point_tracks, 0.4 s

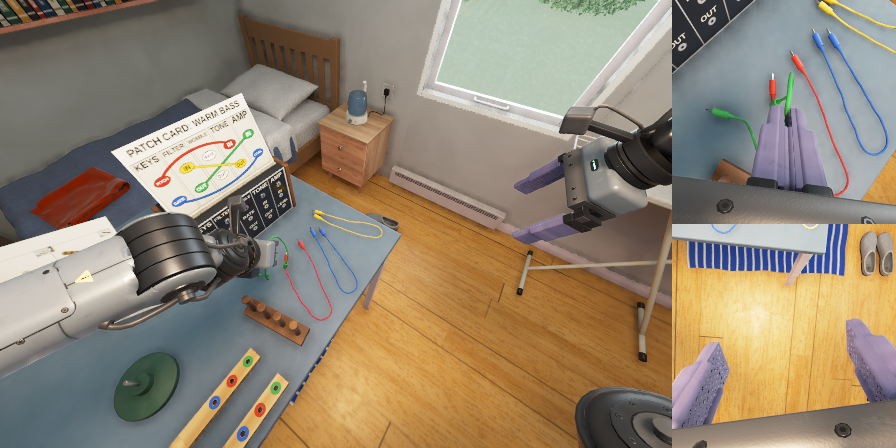R 318 -24 394, -27 36 89, 36 -82 44, 94. L -157 55 540, 5 3 100, 100 8 -6, 3. Base. Camera 688, 0 -59 -81
0: (622.9, 167.6, 0.287)
1: (525.3, 237.8, 0.368)
2: (525.4, 183.3, 0.419)
10: (243.0, 252.3, 0.420)
11: (271.2, 247.6, 0.539)
12: (261.3, 246.8, 0.540)
base: (0.000, 0.000, 0.000)

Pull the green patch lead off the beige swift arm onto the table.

0: (623.1, 167.5, 0.287)
1: (525.4, 237.8, 0.368)
2: (525.4, 183.2, 0.419)
10: (279.6, 278.6, 0.442)
11: (297.2, 269.0, 0.562)
12: (288.9, 268.6, 0.562)
